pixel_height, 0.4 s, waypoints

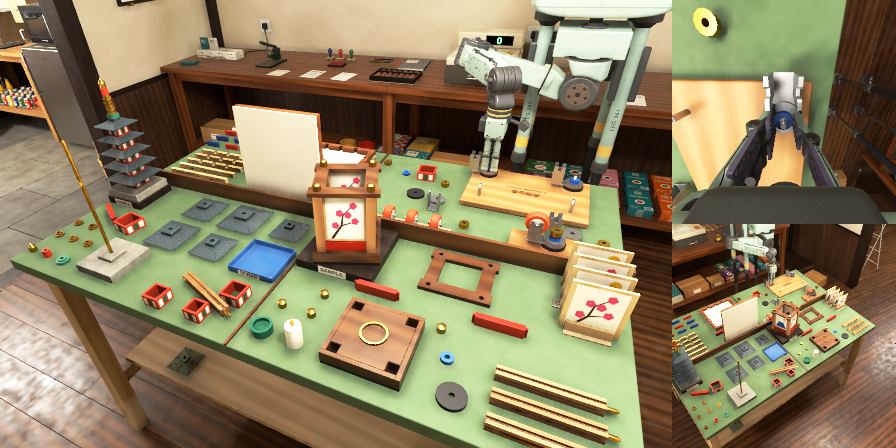R 434 586 1155, 0 100 0, 44 0 90, 21. Base. Camera 642, -3 56 83, 100 5 0

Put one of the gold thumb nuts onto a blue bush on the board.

R490162057500500500540 B500500500
